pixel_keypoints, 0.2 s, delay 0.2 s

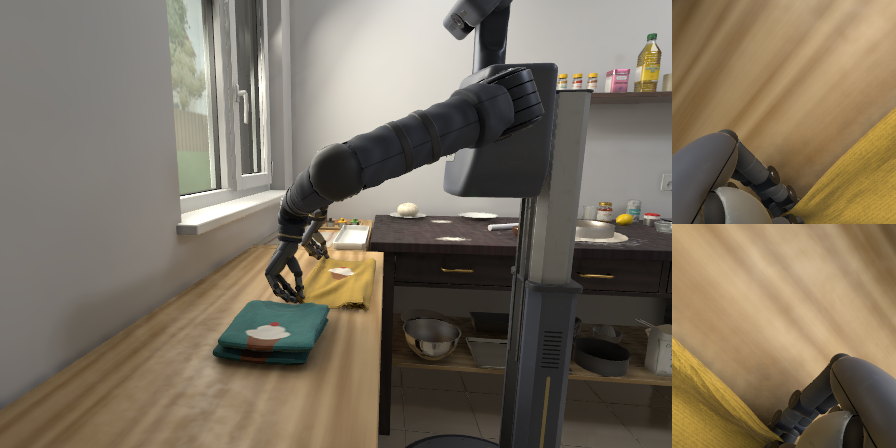R -45 113 1301, 51 81 29, -86 47 20, 0, tips 15 35 125, 21 51 126, 5 51 127, -12 47 122, -28 49 109. L -97 177 928, 46 88 -12, 86 -47 -20, 0, tips 15 -37 125, 21 -51 126, 6 -51 125, -13 -47 122, -28 -49 109. Base. Camera 1206, 0 -99 -17

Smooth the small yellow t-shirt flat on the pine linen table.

R467505502487546503484548501t505541479i498477489m500485492r500499500l500500500 L440540505t505461479i497523489m499511494r500500500l500499500 B500500500
